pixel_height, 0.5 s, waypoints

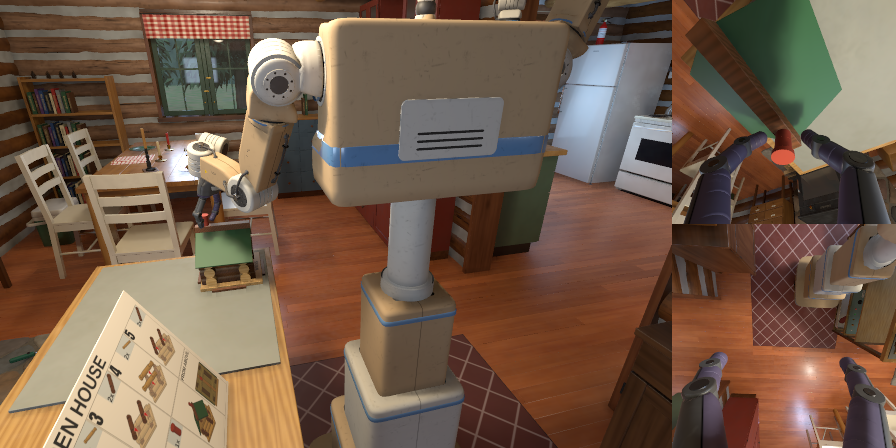R 468 76 1130, 0 100 0, -97 0 -24, 126, tips 0 -74 146, 0 74 147. L -397 435 1036, -25 97 9, -29 1 -96, 39, tips 0 28 146, 0 -27 147. Base. Camera 635, 0 40 92, 100 1 0

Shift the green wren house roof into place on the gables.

R497090559500500500500i500500500 L219214210498438500501t500500500i500500500
